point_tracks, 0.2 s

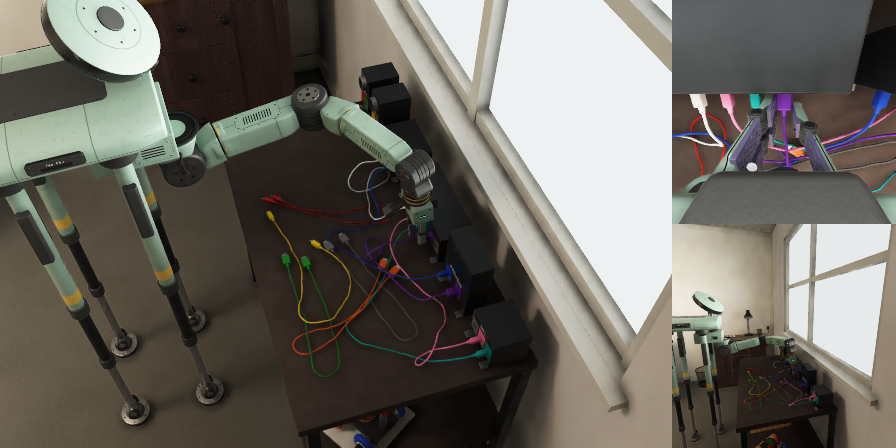R 212 25 1813, 13 61 78, 28 73 -62, 19. Base. Camera 1483, -3 -64 -77
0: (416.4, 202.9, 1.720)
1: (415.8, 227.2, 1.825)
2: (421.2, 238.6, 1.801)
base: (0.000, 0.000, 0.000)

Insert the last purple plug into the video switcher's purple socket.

0: (420.0, 202.8, 1.723)
1: (422.0, 229.2, 1.823)
2: (424.9, 235.1, 1.810)
